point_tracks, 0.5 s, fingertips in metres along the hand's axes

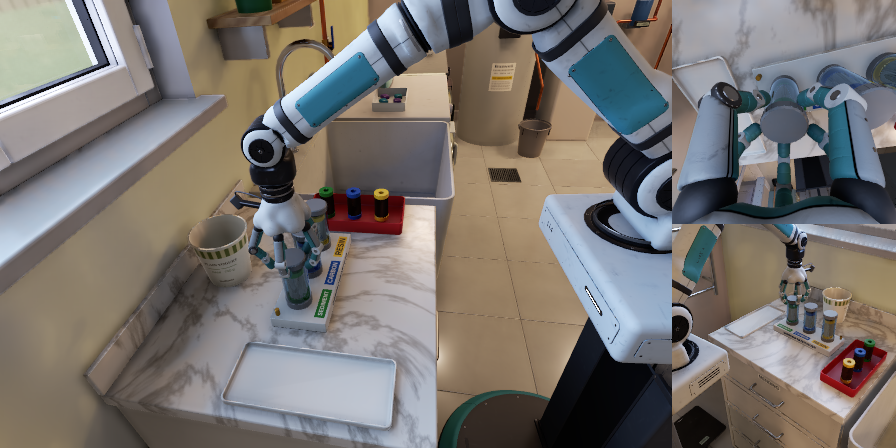R -90 69 763, 8 81 58, 97 -19 13, 62, tips 0 -39 146, 37 -12 146, 22 32 146, -23 31 146, -36 -12 146. Base. Camera 650, -8 -81 -59
0: (280.0, 207.6, 0.693)
1: (269.7, 261.7, 0.758)
2: (310.2, 253.4, 0.768)
3 thumb: (0.000, -0.039, 0.146)
4 index: (0.037, -0.012, 0.146)
5 middle: (0.022, 0.032, 0.146)
6 ring: (-0.023, 0.031, 0.146)
7 little: (-0.036, -0.012, 0.146)
base: (0.000, 0.000, 0.000)

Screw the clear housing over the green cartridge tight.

0: (280.1, 207.7, 0.693)
1: (279.5, 271.6, 0.732)
2: (299.9, 244.2, 0.795)
3 thumb: (0.000, -0.040, 0.147)
4 index: (0.039, -0.013, 0.147)
5 middle: (0.024, 0.034, 0.146)
6 ring: (-0.024, 0.033, 0.147)
7 little: (-0.038, -0.013, 0.146)
